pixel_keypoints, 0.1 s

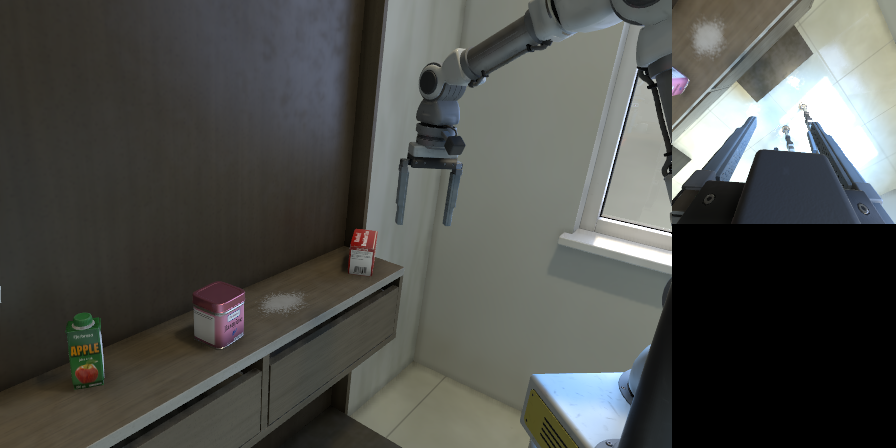R 163 -11 924, -7 94 33, 99 3 14, 80. Camera 543, 7 -94 -33

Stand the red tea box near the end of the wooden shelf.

R591398515556490515608492515
